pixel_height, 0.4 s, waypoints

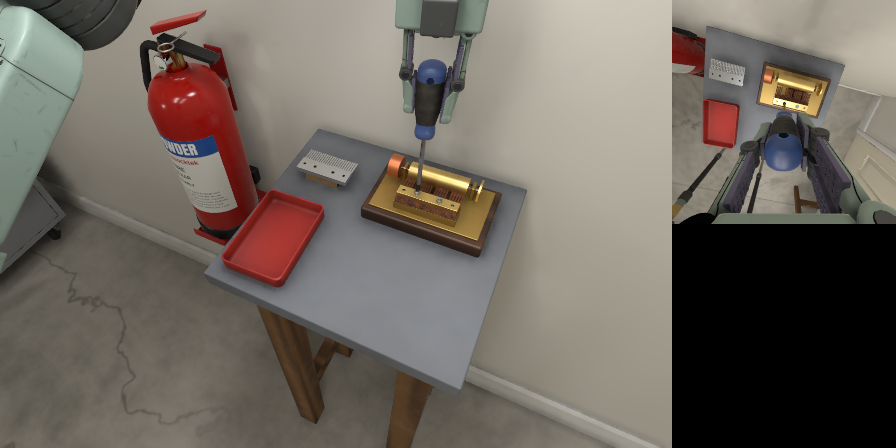R 93 320 439, 0 100 0, 97 0 -22, 31. Base. Camera 547, -4 78 62, 100 5 0

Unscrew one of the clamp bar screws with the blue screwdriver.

R432089239500527500491 B500500500
